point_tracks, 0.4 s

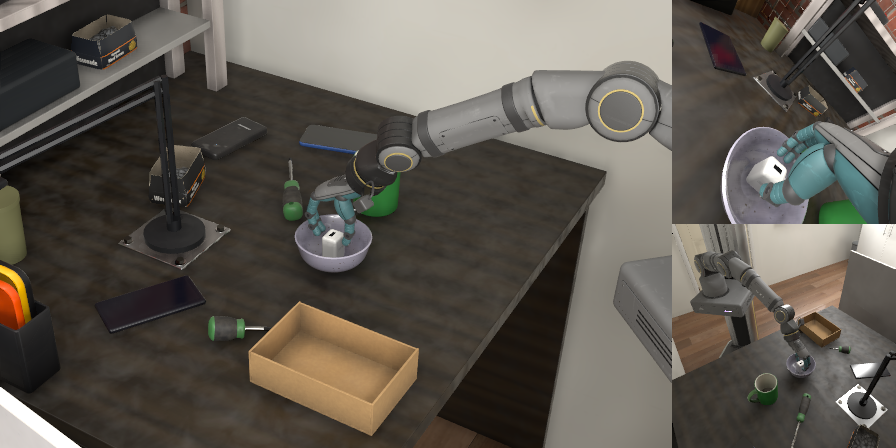R -7 14 1581, -1 83 56, -83 -32 46, 39, tips 13 12 105, 18 63 105, 4 64 105. Camera 963, 1 -82 -57
0: (330.9, 165.7, 1.514)
1: (346.2, 238.3, 1.568)
2: (315.0, 225.9, 1.595)
3: (0.013, 0.012, 0.105)
4: (0.018, 0.063, 0.105)
5: (0.004, 0.064, 0.105)

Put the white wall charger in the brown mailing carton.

0: (331.0, 175.3, 1.523)
1: (342.3, 245.6, 1.580)
2: (318.7, 236.1, 1.601)
3: (0.013, 0.019, 0.105)
4: (0.018, 0.055, 0.105)
5: (0.004, 0.056, 0.105)
